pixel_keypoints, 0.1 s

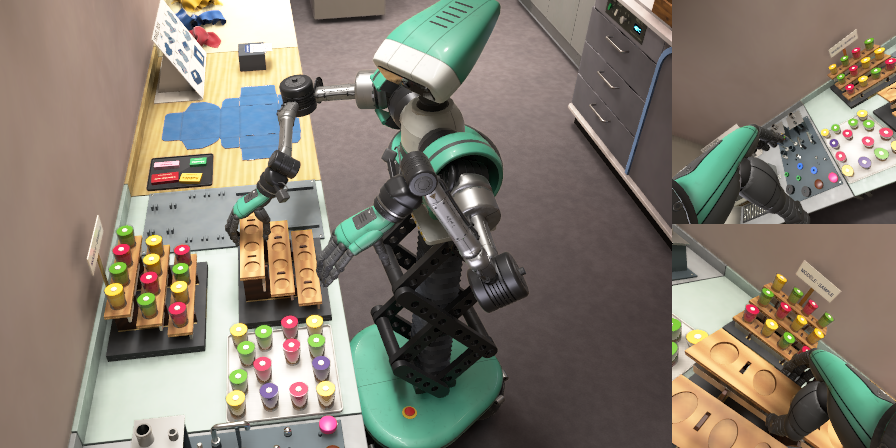R -218 36 1753, 4 81 58, -98 14 -13, 55, tips 15 12 124, 21 83 126, 4 82 125, -12 80 122, -27 83 109. L 34 76 1223, 2 78 63, 97 -16 16, 96, tips 15 12 123, 21 -106 124, 4 -106 125, -13 -107 122, -28 -104 102. Base. Camera 1297, -2 -77 -63

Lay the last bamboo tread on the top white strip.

R410462501426518500403523501t500519498i500491500m500495499r500496499 L517483501
